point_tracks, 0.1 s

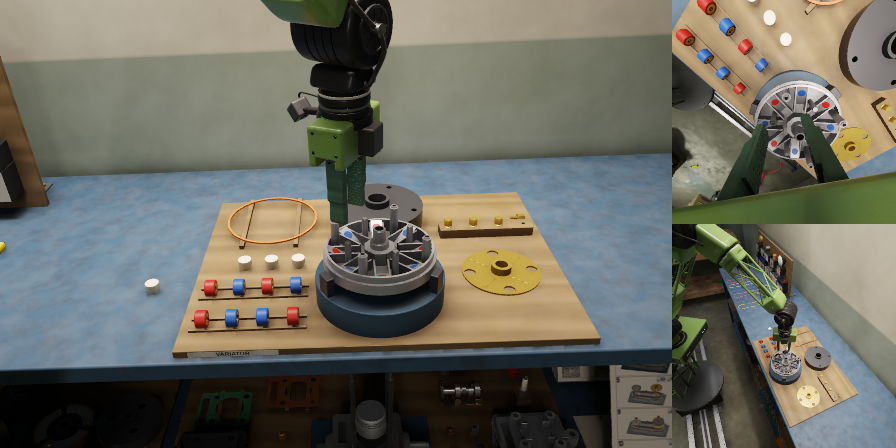R 16 -16 780, 4 86 51, 45 -47 76, 42. Base. Camera 538, -4 -86 -51
0: (344.3, 126.3, 0.719)
1: (336.7, 221.6, 0.756)
2: (357.0, 200.6, 0.804)
base: (0.000, 0.000, 0.000)

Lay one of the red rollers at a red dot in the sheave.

0: (306.6, 133.3, 0.728)
1: (303.8, 227.6, 0.764)
2: (320.5, 205.5, 0.814)
